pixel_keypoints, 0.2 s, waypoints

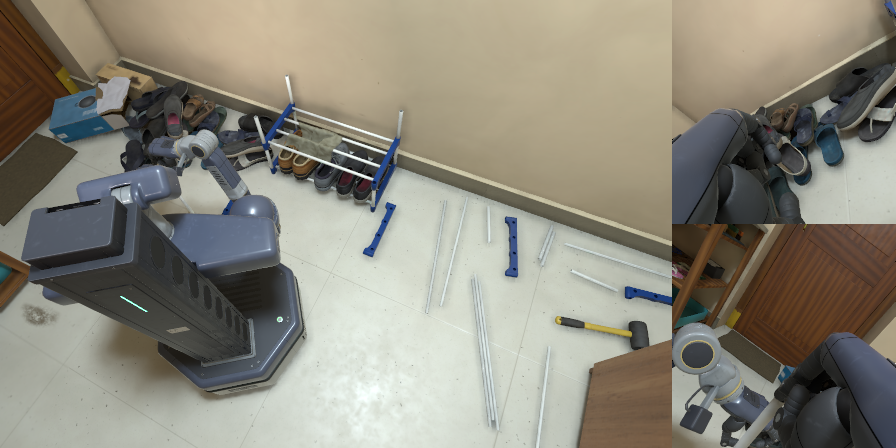R -586 -196 1295, -44 38 81, -86 -44 -26, 0, tips 22 44 81, 15 61 128, 6 44 75, -10 40 66, -22 39 59. L -687 -174 1547, 10 15 98, -9 99 -14, 17, tips 17 -24 106, 17 -70 108, 6 -43 74, -10 -41 66, -21 -39 60. Base. Camera 1586, -5 -48 -88

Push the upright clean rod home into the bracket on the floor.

R323378504325411504320407505t500500500i503482494m500500500r500500500l500500501 L310420501326442500328424501t500500500i500500500m500500499r500500498l500500500 B500500500
